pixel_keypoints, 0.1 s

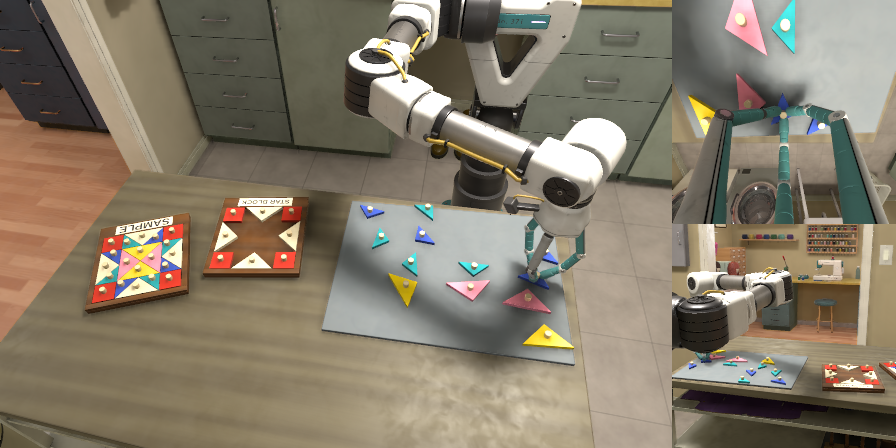R 379 93 875, 7 67 74, 68 -57 46, 7, tips 0 -11 198, 8 5 198, -9 5 198. Base. Camera 758, -7 -67 -73

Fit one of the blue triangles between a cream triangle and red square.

R716509500696577502701567498t500505498i493496497m507496497
